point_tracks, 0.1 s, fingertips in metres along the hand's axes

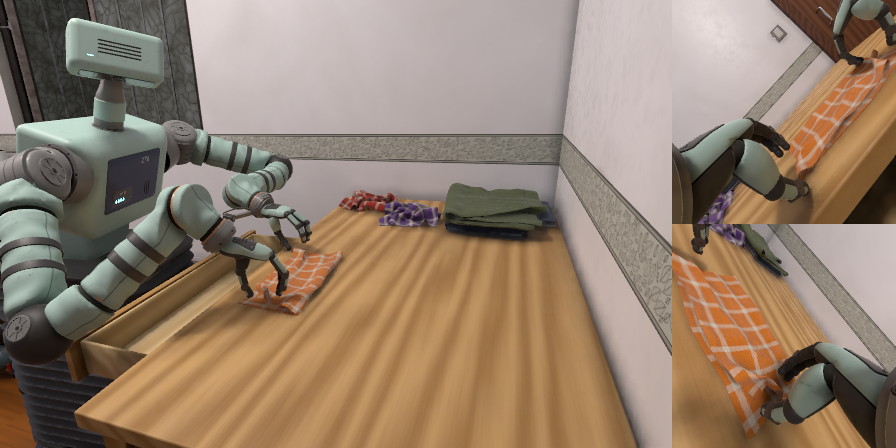R -131 120 781, 14 94 31, 99 -15 -2, 41, tips 12 13 104, 18 66 105, 3 66 105. L -94 42 1006, 47 88 2, -72 37 59, 44, tips 13 -10 105, 18 -66 105, 3 -66 105. Base. Camera 1160, -4 -95 -31
0: (249.7, 227.1, 0.744)
1: (246.9, 290.9, 0.782)
2: (279.7, 286.2, 0.780)
3 thumb: (0.012, 0.013, 0.104)
4 index: (0.018, 0.066, 0.105)
5 middle: (0.003, 0.066, 0.105)
10: (271.0, 195.8, 1.004)
11: (286.4, 245.5, 1.025)
12: (304.3, 236.1, 0.988)
13 thumb: (0.013, -0.010, 0.105)
14 index: (0.018, -0.066, 0.105)
15 middle: (0.003, -0.066, 0.105)
base: (0.000, 0.000, 0.000)

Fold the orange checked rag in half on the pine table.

0: (247.8, 219.3, 0.739)
1: (244.3, 284.0, 0.777)
2: (279.0, 278.9, 0.776)
3 thumb: (0.012, 0.011, 0.104)
4 index: (0.018, 0.068, 0.105)
5 middle: (0.003, 0.068, 0.105)
10: (268.2, 190.4, 1.007)
11: (282.0, 240.4, 1.031)
12: (301.0, 230.9, 0.991)
13 thumb: (0.014, -0.010, 0.105)
14 index: (0.018, -0.067, 0.105)
15 middle: (0.003, -0.068, 0.105)
